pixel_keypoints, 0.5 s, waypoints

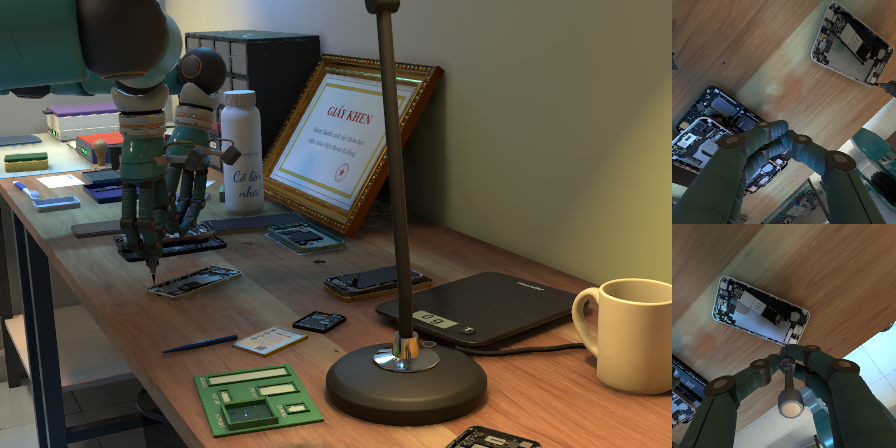R -246 27 1242, 3 97 24, -21 24 -95, 4, tips 0 -11 144, 12 10 146, -12 11 146. L -242 1 1399, -17 98 0, -34 -6 -94, 0, tips 0 5 145, 12 -3 147, -12 -5 146. Base. Camera 391, -2 -97 -25

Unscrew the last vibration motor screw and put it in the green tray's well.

R310396500319526498314532502t500521489i500486494m500482492 L354383500337499500343500500t500498500i500502499m500501499 B501500500
